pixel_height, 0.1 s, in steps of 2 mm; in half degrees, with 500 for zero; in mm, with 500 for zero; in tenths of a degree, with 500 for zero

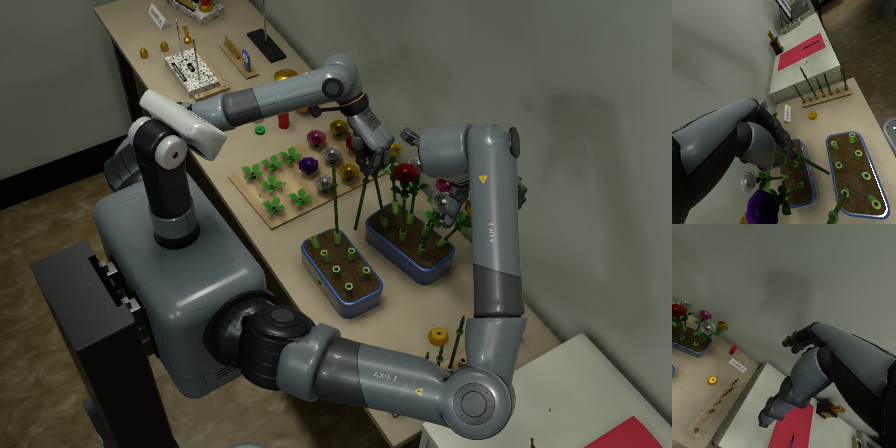R 241 967 878, 0 100 0, 83 0 56, 96, tips 17 -13 122, 29 106 124, 6 107 125, -18 107 121. L 81 1232 1227, -6 100 -4, -81 -2 58, 0, tips 17 -38 124, 24 -51 124, 6 -51 125, -14 -43 56. Base. Camera 2333, 1 76 65, 100 -1 0

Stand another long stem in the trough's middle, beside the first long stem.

R476205683 L366171544500500501500t501492497i500505498m500504498r500500500 B500500500
